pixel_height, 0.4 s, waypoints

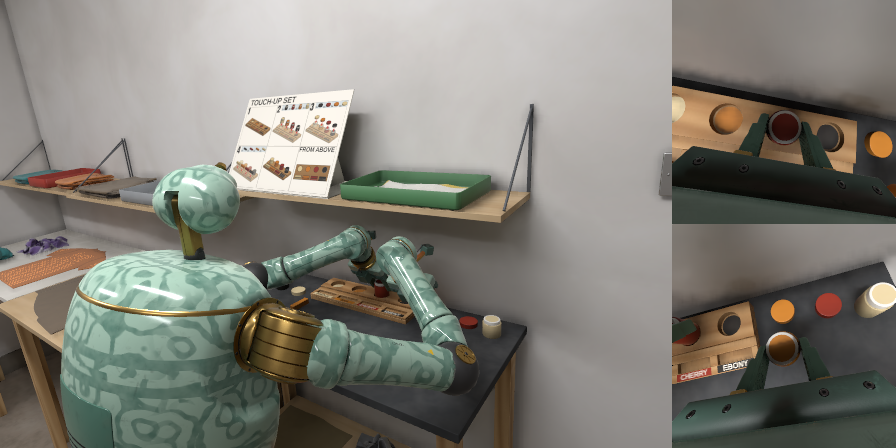R 180 542 1038, 35 83 44, 78 0 -63, 43. L 86 556 1205, 35 82 44, 78 1 -63, 43. Base. Camera 613, -2 28 96, 100 9 0

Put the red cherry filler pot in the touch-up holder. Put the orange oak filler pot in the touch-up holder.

R422303071500500500491 L380287047500500500491 B500500500
